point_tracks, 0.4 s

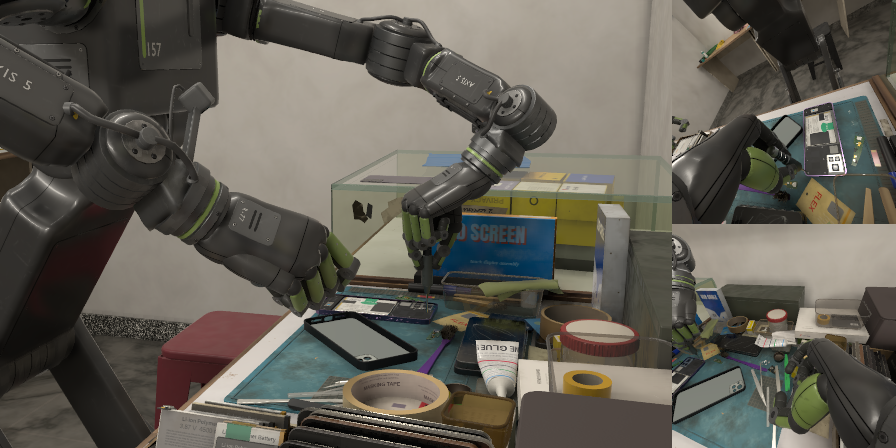R -28 63 729, 20 62 76, 95 5 -30, 16, tips 17 25 107, 17 69 108, 6 44 74, -10 40 66, -21 39 59. L 120 48 997, -4 96 29, 99 1 12, 2, tips 17 -34 124, 16 -56 126, 6 -45 62, -10 -44 55, -20 -38 54. Base. Camera 349, -1 -98 -21
0: (272.9, 209.7, 0.638)
1: (288.4, 286.2, 0.734)
2: (323.3, 289.0, 0.724)
3: (0.017, 0.025, 0.107)
4: (0.017, 0.069, 0.108)
5: (0.006, 0.044, 0.074)
6: (-0.010, 0.040, 0.066)
7: (-0.021, 0.039, 0.059)
10: (432.9, 171.2, 0.962)
11: (433.5, 259.5, 0.998)
12: (417.7, 259.5, 0.995)
13: (0.017, -0.034, 0.124)
14: (0.016, -0.056, 0.126)
15: (0.006, -0.045, 0.062)
16: (-0.010, -0.044, 0.055)
17: (-0.020, -0.038, 0.054)
base: (0.000, 0.000, 0.000)

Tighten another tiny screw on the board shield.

0: (272.7, 210.1, 0.637)
1: (288.2, 286.5, 0.734)
2: (323.3, 289.4, 0.723)
5: (0.006, 0.044, 0.073)
7: (-0.021, 0.040, 0.059)
10: (434.5, 170.7, 0.963)
11: (432.8, 258.9, 0.999)
12: (419.0, 259.5, 0.993)
13: (0.018, -0.052, 0.118)
14: (0.020, -0.036, 0.118)
17: (-0.020, -0.038, 0.055)
